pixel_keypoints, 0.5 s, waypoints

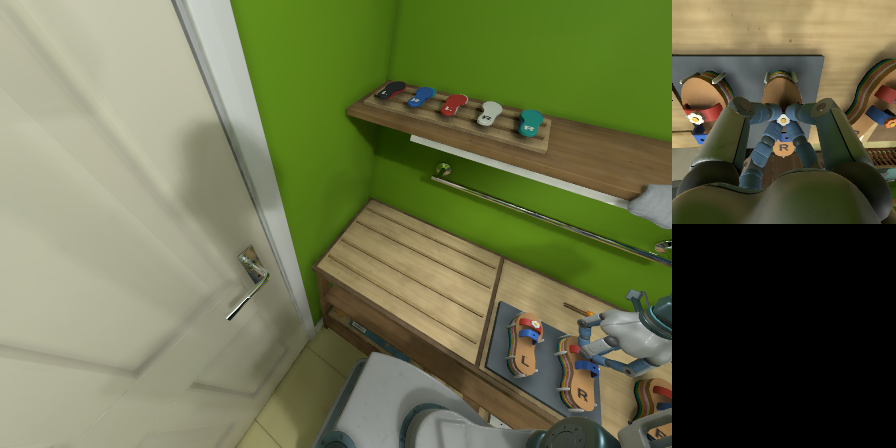R 644 319 560, -2 72 69, 19 68 -71, 14, tips 0 -18 157, 17 0 157, 0 15 157, -16 0 157. Base. Camera 1496, 0 -64 -77

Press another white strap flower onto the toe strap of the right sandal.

R800662502746676507763704495t500495500i505500500m500506501r495500500 B500500500
